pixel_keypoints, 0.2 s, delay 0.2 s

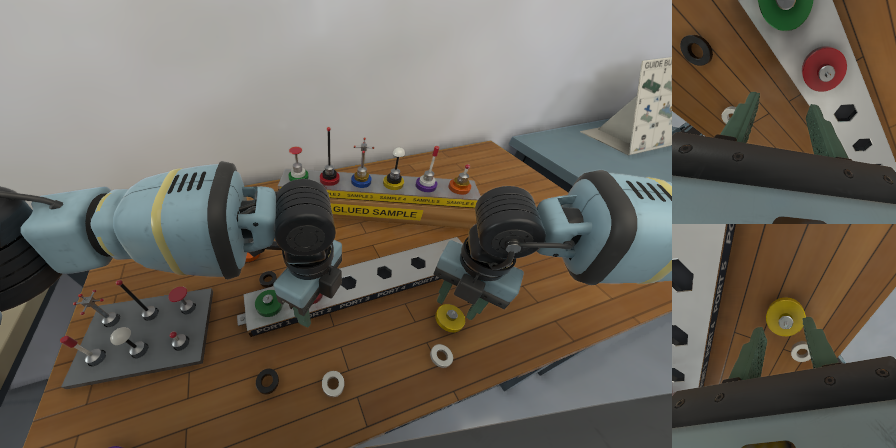R 220 145 496, 1 71 71, 82 40 -41, 43. L -37 140 475, 1 71 70, 49 -62 61, 55. Base. Head -8 45. Camera 519, 0 -71 -71

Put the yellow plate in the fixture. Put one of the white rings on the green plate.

R643558500 L489650401508676412473726427
